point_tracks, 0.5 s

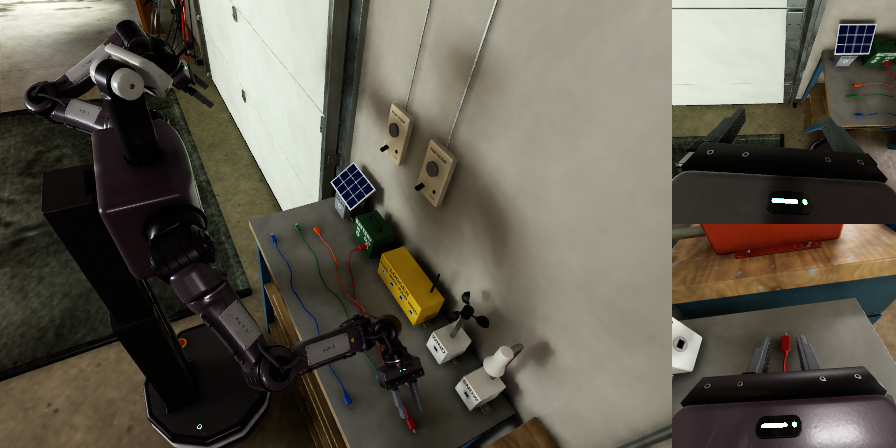R 191 473 978, 27 96 -8, -92 24 -31, 36. L -441 -442 1305, 53 38 76, 34 72 -60, 110. Base. Camera 1909, 7 -68 -73
0: (396.2, 361.9, 0.987)
1: (418.9, 404.1, 0.986)
2: (400.2, 412.6, 0.969)
10: (176.1, 69.2, 1.214)
11: (208.4, 103.6, 1.266)
12: (203.1, 83.7, 1.344)
base: (0.000, 0.000, 0.000)

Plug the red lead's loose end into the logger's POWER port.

0: (396.5, 369.8, 0.995)
1: (419.3, 411.8, 0.993)
2: (400.7, 420.4, 0.976)
10: (176.1, 69.2, 1.213)
11: (208.5, 103.6, 1.266)
12: (203.1, 83.7, 1.344)
